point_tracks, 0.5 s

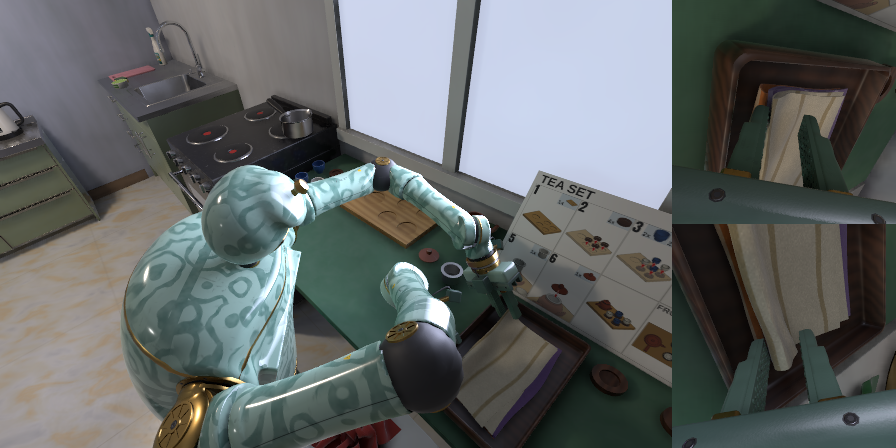R 232 302 687, 48 87 13, 43 -11 -90, 26. L 396 202 778, 47 88 11, 44 -12 -89, 26. Base. Camera 1519, -12 -76 -64
0: (422.9, 322.4, 0.672)
1: (441.0, 368.5, 0.708)
2: (457.6, 375.0, 0.667)
10: (485.5, 265.8, 0.764)
11: (516.5, 311.9, 0.757)
12: (498.6, 309.7, 0.798)
base: (0.000, 0.000, 0.000)

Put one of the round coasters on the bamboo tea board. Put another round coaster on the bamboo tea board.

0: (421.1, 319.1, 0.671)
1: (439.3, 365.4, 0.707)
2: (455.9, 371.8, 0.666)
10: (483.8, 262.3, 0.764)
11: (514.7, 308.4, 0.757)
12: (497.0, 306.3, 0.798)
base: (0.000, 0.000, -0.001)
